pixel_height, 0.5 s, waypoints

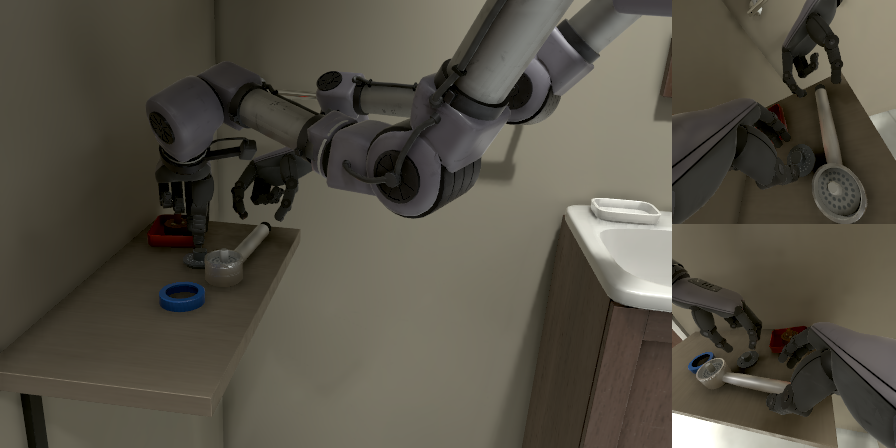R -106 362 1006, -16 71 -69, -97 0 22, 48, tips 15 15 124, 23 78 125, 5 78 125, -11 40 66, -27 38 60. L -188 362 906, 0 100 0, 21 0 -98, 36, tips 15 -21 125, 23 -73 125, 5 -72 125, -11 -40 66, -27 -38 59. Base. Camera 415, 2 35 94, 100 -4 0

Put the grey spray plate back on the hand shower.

R260221033500499500498t500501500i500499500m500499500r500500499l500500500 L199245030500500500501t500500500i500500500m500500500r500500500l500500499 B500500500
